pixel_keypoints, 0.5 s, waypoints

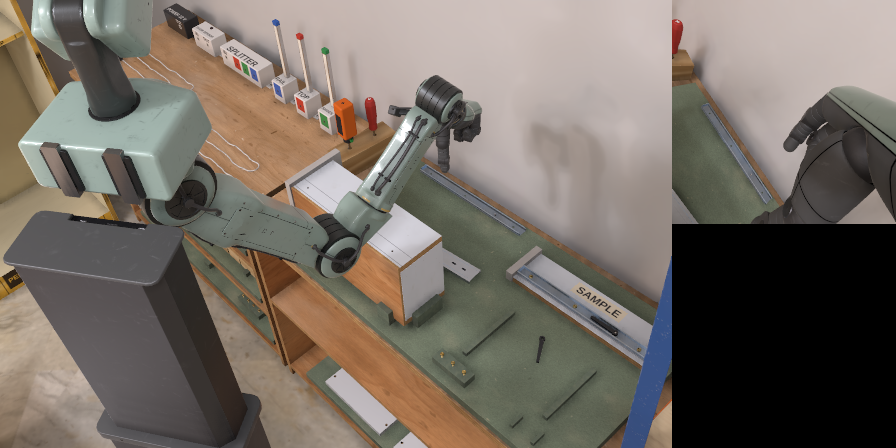R 253 -162 1697, 13 69 72, 41 -69 59, 54, tips 20 3 149, 20 101 149, 8 52 90, -14 48 80. Base. Camera 2252, -13 -69 -71

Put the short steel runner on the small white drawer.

R616327541613400546623379534t502519480i502485482m500501501r501500500 B500500500
